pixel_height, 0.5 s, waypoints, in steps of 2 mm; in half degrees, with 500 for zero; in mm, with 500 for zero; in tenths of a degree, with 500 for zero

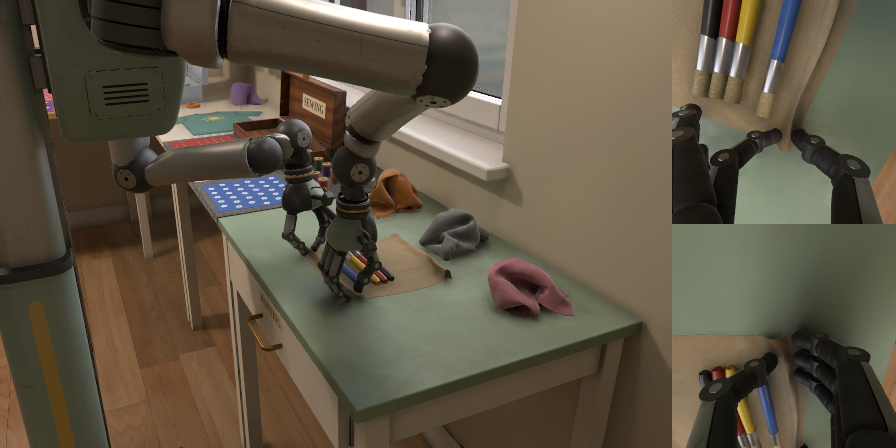R 22 549 997, -3 100 0, -92 -2 -39, 15, tips 0 -16 143, 23 17 146, 0 18 146, -23 17 146. L -60 550 1176, 13 99 -10, -80 5 -60, 8, tips 0 17 143, 23 -89 140, 0 -10 143, -23 -90 139. Base. Camera 1327, 0 39 92, 100 1 0

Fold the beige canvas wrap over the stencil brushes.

R351285389500500500493t500503500i500497500m500496500r500497500 L311246388501500499492t500496500i500507504m500503500r500503502 B500500500
